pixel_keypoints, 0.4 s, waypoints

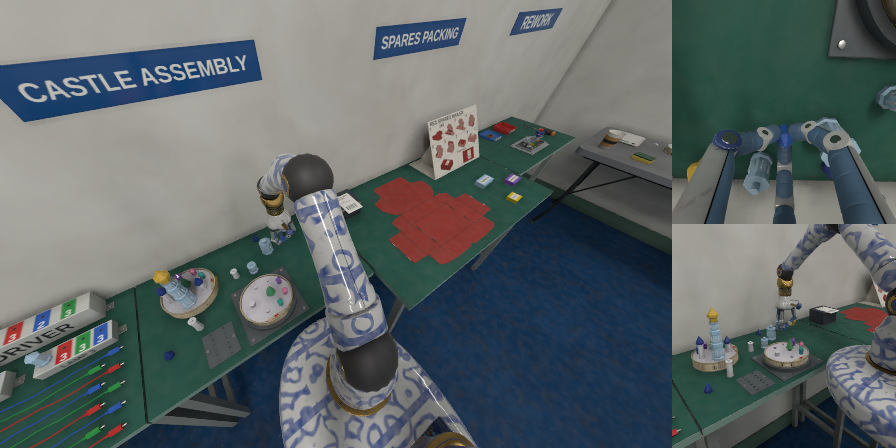R -210 54 886, -1 68 73, -99 8 -8, 11, tips 0 -12 144, 12 7 145, -12 8 145. Base. Camera 739, 0 -68 -73

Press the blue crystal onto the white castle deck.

R429507379445537398428543385t500532474i460477458m539477459 B500500500
